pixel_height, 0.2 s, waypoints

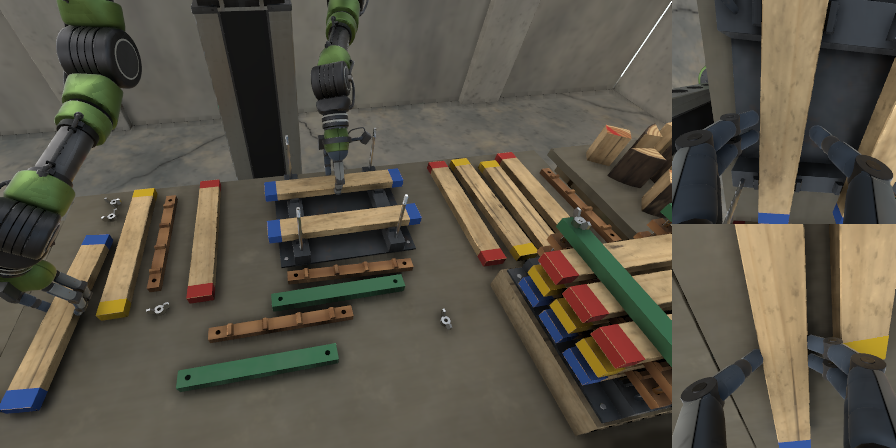R -516 598 304, 0 100 1, 100 0 9, 44, tips 0 -30 144, 12 31 146, -12 31 146. L 12 564 648, 0 100 0, 19 0 -98, 55, tips 0 37 145, 12 -36 146, -12 -35 146. Base. Camera 629, 2 75 66, 100 -3 0

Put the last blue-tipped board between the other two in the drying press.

R064291066499493500485t500524492i500479495m500479495 L343172095500487500501t500500500i500500500m500500500 B500500500
